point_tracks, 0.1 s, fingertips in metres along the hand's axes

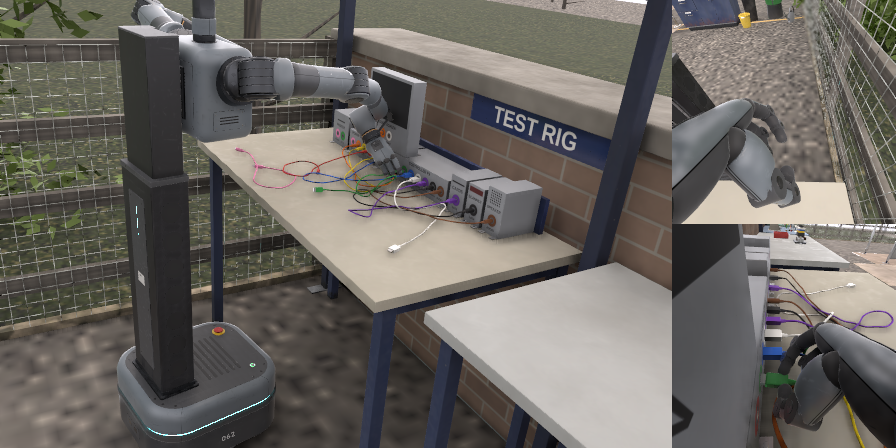R 204 -168 2088, 46 76 46, 15 44 -88, 3, tips 15 31 108, 25 57 111, 6 45 63, -14 43 56. L -472 -423 2269, -31 62 72, 65 -41 64, 18, tips 17 -22 108, 26 -70 109, 6 -44 75, -13 -40 67. Base. Camera 1568, 7 -91 -41
0: (380.7, 143.4, 2.033)
1: (395.0, 171.5, 2.098)
2: (396.7, 174.1, 2.077)
3 thumb: (0.015, 0.031, 0.108)
4 index: (0.025, 0.057, 0.111)
5 middle: (0.006, 0.045, 0.063)
6 ring: (-0.014, 0.043, 0.056)
10: (211.0, 81.0, 2.183)
11: (209.5, 105.4, 2.282)
12: (201.3, 108.4, 2.257)
13 thumb: (0.017, -0.022, 0.108)
14 index: (0.026, -0.070, 0.109)
15 middle: (0.006, -0.044, 0.075)
16 ring: (-0.013, -0.040, 0.067)
base: (0.000, 0.000, 0.000)

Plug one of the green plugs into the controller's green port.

0: (381.3, 143.0, 2.034)
1: (395.7, 171.4, 2.097)
2: (397.1, 173.6, 2.080)
3 thumb: (0.019, 0.046, 0.101)
4 index: (0.024, 0.041, 0.101)
10: (211.3, 81.1, 2.184)
11: (209.8, 105.4, 2.282)
12: (201.6, 108.5, 2.258)
13 thumb: (0.018, -0.022, 0.108)
14 index: (0.027, -0.070, 0.109)
15 middle: (0.006, -0.043, 0.075)
16 ring: (-0.013, -0.040, 0.066)
